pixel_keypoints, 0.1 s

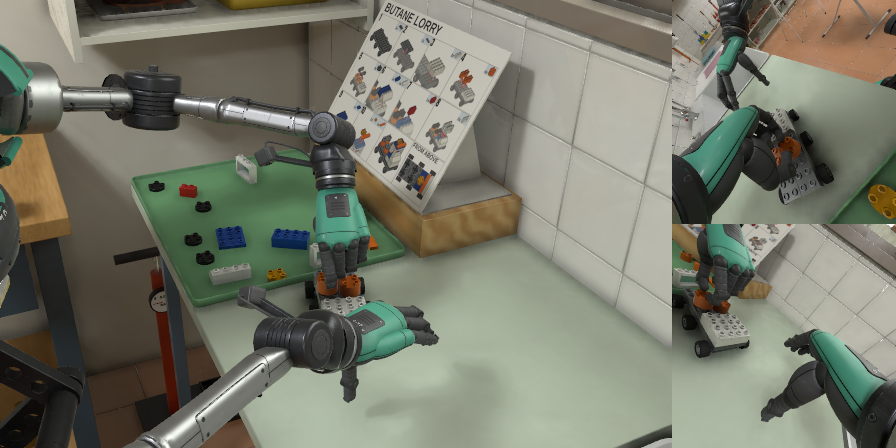R 57 174 932, 20 65 74, 68 -63 37, 96, tips 15 -12 123, 21 106 124, 4 106 125, -13 107 122, -28 104 102. L -9 84 1093, 0 87 50, -11 -49 86, 8, tips 18 -30 107, 18 -62 108, 6 -44 65, -10 -42 57, -22 -41 52. Base. Camera 674, 1 -87 -49

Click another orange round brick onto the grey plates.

R527622500r500500500 L494480500493579497494589503t499497498i501505497m500500500r500500500l501500500
